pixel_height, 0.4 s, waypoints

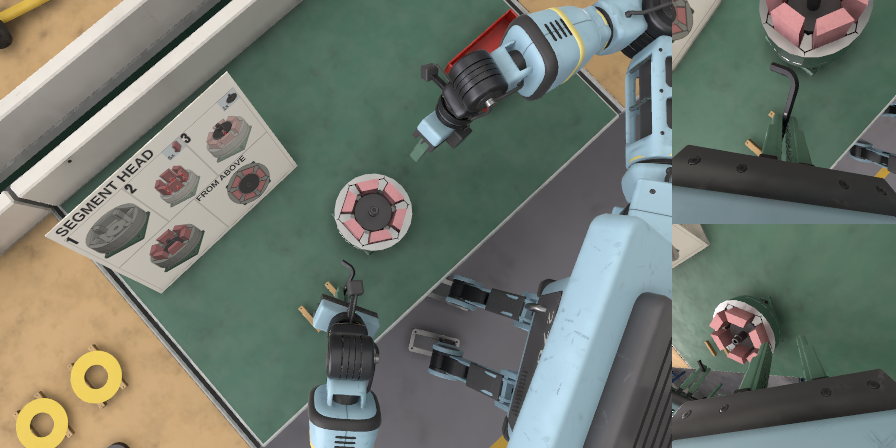R 176 878 239, -22 94 -26, 71 34 61, 34. L 18 931 -46, -3 91 42, 92 19 -34, 7. Base. Camera 1042, 0 99 10, 100 0 0

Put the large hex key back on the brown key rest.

R423148165500500500499 L323317081483529552493 B500500500
